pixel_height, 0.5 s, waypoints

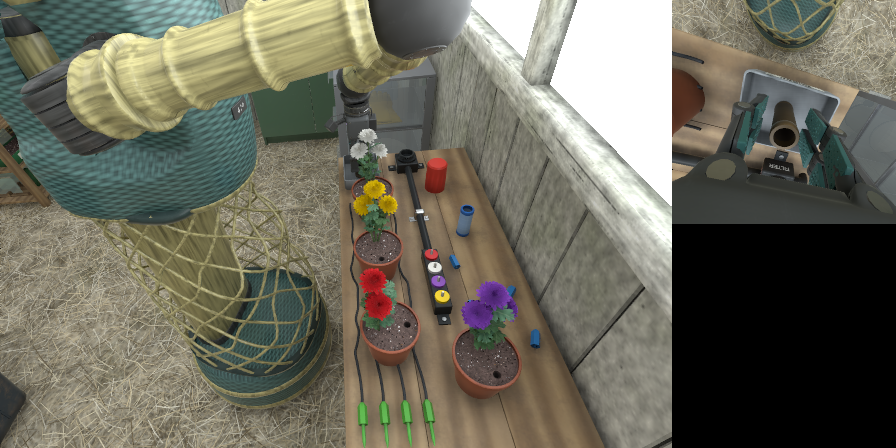R 11 597 857, 0 100 1, -2 -1 100, 51. Camera 657, -6 70 71, 100 9 0

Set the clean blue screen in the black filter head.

R373142106500500496500
